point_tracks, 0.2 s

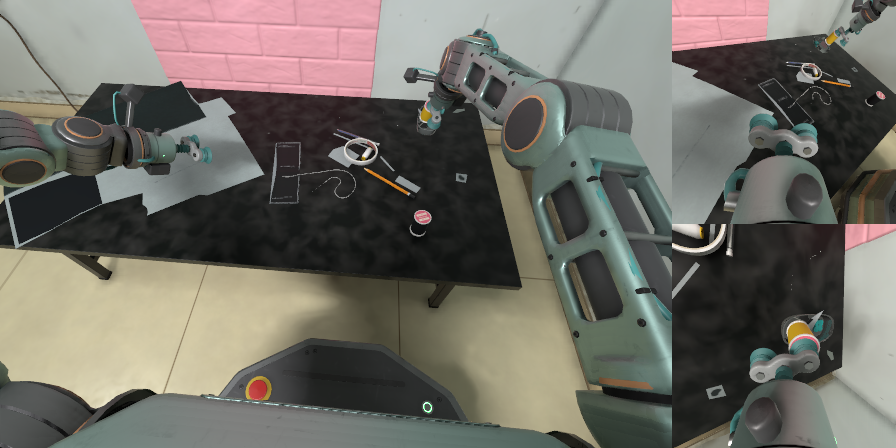R 245 -276 801, 0 20 98, 1 -98 20, 0. L -264 -147 623, 61 -16 77, 68 60 -42, 40. Camera 610, 0 -55 -84
0: (448.8, 83.9, 0.684)
1: (432.3, 117.4, 0.799)
2: (431.9, 110.2, 0.803)
10: (132.6, 146.6, 0.531)
11: (208.1, 155.9, 0.611)
12: (192.7, 140.5, 0.636)

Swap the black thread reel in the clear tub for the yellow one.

0: (451.5, 83.8, 0.696)
1: (434.9, 117.6, 0.811)
2: (434.5, 110.6, 0.815)
10: (132.6, 146.7, 0.531)
11: (208.2, 155.9, 0.611)
12: (192.7, 140.5, 0.636)
